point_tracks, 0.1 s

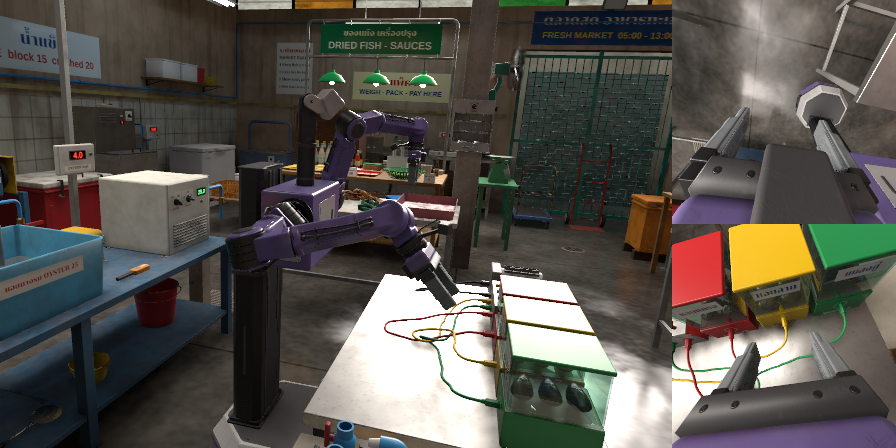R 250 159 1037, 59 80 -4, -33 20 -92, 70. L 316 -181 1945, -5 97 22, -25 21 -95, 94. Base. Camera 1357, 5 -97 -22
0: (416.1, 251.3, 1.041)
1: (450.9, 288.6, 1.078)
2: (446.6, 302.6, 0.995)
10: (414.2, 149.8, 1.918)
11: (410.3, 180.8, 1.891)
12: (413.0, 177.5, 1.999)
base: (0.000, 0.000, 0.000)

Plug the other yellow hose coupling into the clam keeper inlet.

done
